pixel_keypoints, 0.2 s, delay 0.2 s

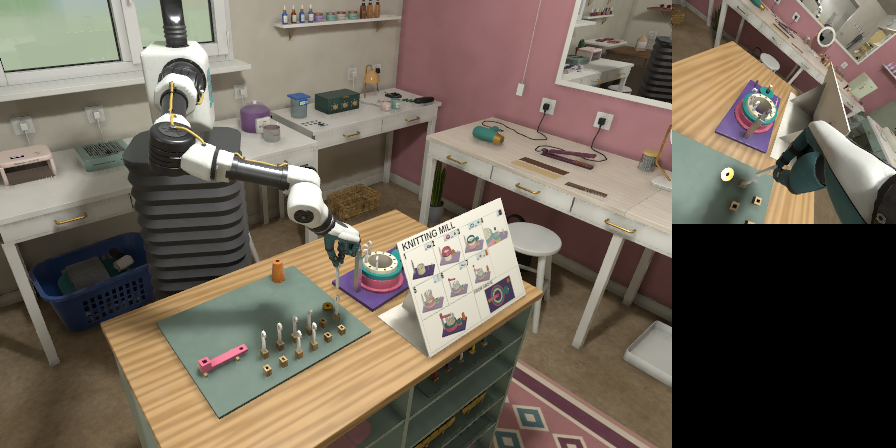R 10 92 1178, -1 86 50, 85 -26 47, 0, tips 15 36 125, 17 51 125, 6 45 62, -10 42 56, -22 41 51. Base. Camera 1672, 2 -86 -51

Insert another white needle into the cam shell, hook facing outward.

R530452524525515525532513523t502510497i500496498m500500500r500500500l500500500 B500500500
